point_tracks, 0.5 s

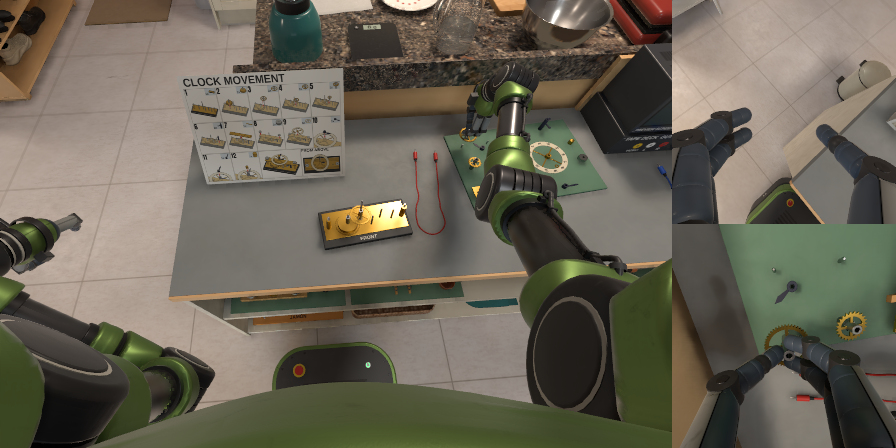R 402 -284 963, 0 44 90, 8 89 -44, 0, tips 0 -8 146, 12 8 147, -12 6 147. L -559 35 638, -41 5 91, 66 -68 33, 67, tips 0 43 145, 12 -41 147, -12 -41 147. Base. Camera 822, 0 -44 -90
0: (485.7, 96.3, 0.856)
1: (468.2, 125.7, 0.968)
2: (469.9, 130.8, 0.959)
3: (0.000, -0.008, 0.146)
4: (0.012, 0.008, 0.147)
5: (-0.012, 0.006, 0.147)
10: (24.6, 240.5, 0.528)
11: (73.4, 225.8, 0.652)
12: (31.8, 256.1, 0.623)
13: (0.000, 0.043, 0.145)
14: (0.012, -0.041, 0.147)
15: (-0.012, -0.041, 0.147)
base: (0.000, 0.000, 0.000)

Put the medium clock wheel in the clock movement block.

0: (486.1, 96.0, 0.847)
1: (468.1, 124.5, 0.961)
2: (469.9, 129.8, 0.952)
3: (0.000, -0.003, 0.143)
4: (0.012, 0.004, 0.145)
5: (-0.012, 0.002, 0.145)
10: (24.6, 240.5, 0.528)
11: (73.3, 225.8, 0.652)
12: (31.9, 256.1, 0.623)
13: (0.000, 0.042, 0.145)
14: (0.012, -0.041, 0.146)
15: (-0.012, -0.041, 0.146)
